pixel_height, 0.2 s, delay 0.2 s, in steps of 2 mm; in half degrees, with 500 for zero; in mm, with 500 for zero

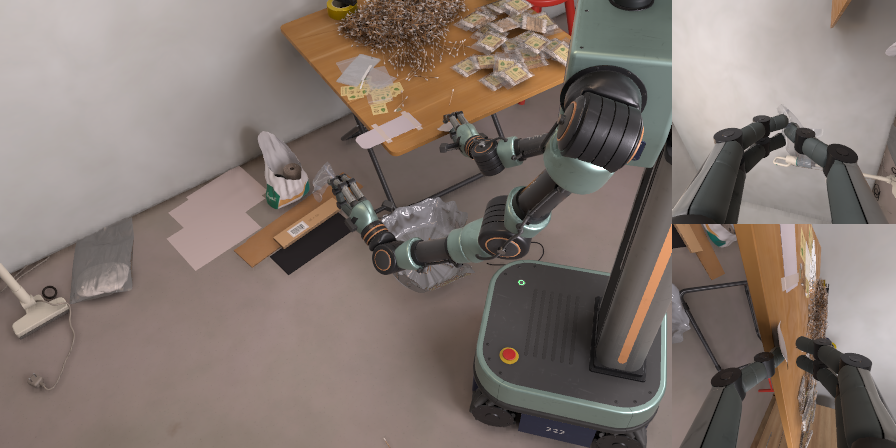R 191 1294 1462, -29 34 90, -11 -94 32, 11, tips 0 -7 145, 12 21 147, -12 21 147. L -117 1174 1163, -52 -24 82, -23 96 13, 0, tips 0 9 146, 12 -3 144, -12 -3 143. Camera 1853, -7 75 66, 100 10 0

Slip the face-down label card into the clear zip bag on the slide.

R451128278500486500501t500499500i500500500m500500500 Lt500498499i500501499m500501499
